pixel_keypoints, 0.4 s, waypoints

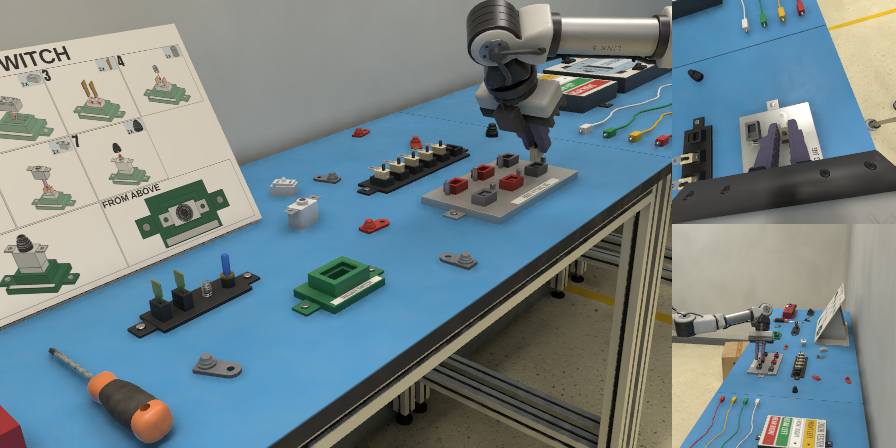R 302 -124 1040, 46 53 71, 72 25 -65, 14. Base. Camera 379, -6 -92 -40

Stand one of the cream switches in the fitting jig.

R677311505691388500704392509 B500500500
